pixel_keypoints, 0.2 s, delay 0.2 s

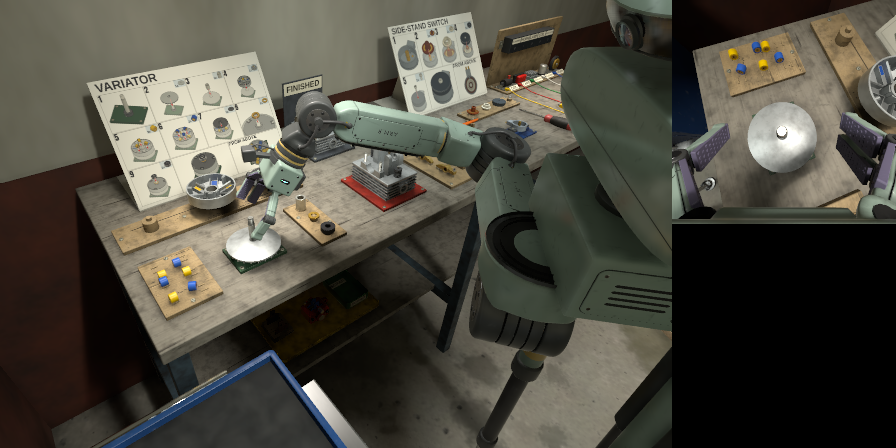R -172 -12 850, -55 74 37, -30 -59 75, 120. Base. Camera 1449, 2 -79 -62

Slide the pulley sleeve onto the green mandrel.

R458379480422462530436424494 B500500500
